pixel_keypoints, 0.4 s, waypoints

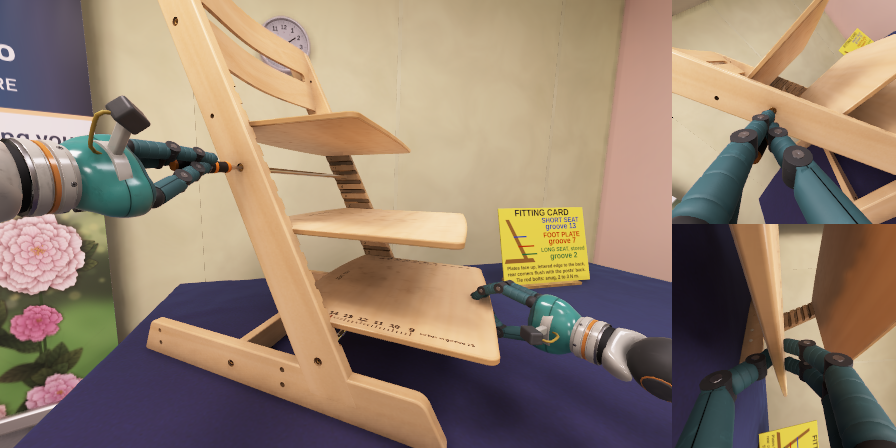R 281 144 531, -51 -13 85, 2 -99 -14, 3, tips 0 -16 145, 12 5 145, -12 5 145. L -174 -65 366, 39 -18 90, 64 76 -13, 0, tips 0 -14 147, 12 -19 157, -12 -40 157. Base. Head -4 8. Camera 362, 0 -99 -13

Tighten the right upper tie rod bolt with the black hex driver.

R718652501644616500645603502t500530483i500477487m500477487 L269434518372438520364420515t500454451i500503500m500567482
